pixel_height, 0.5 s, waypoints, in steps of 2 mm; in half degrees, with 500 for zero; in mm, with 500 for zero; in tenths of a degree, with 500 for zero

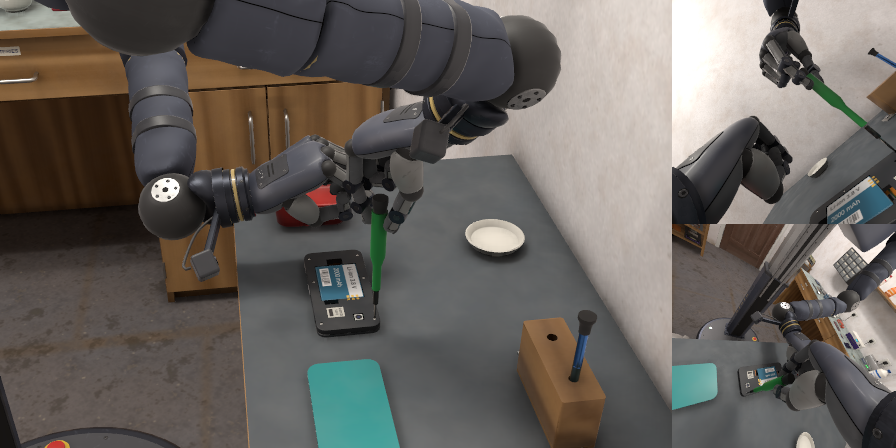R 43 470 717, -1 99 10, -83 -6 55, 1, tips 16 38 124, 17 62 125, 7 45 63, -10 43 56, -22 42 51. L 38 528 832, 85 49 20, -51 86 5, 0, tips 21 -44 81, 17 -48 124, 6 -44 74, -10 -40 66, -23 -38 60. Base. Camera 1489, 0 56 83, 100 1 0

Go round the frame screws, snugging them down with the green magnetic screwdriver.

R383222506500501500499t503521492i502479491m500500500r500499500l500500500 L372202481t500500500i500500501m500500501r500500500l500500500 B500500500
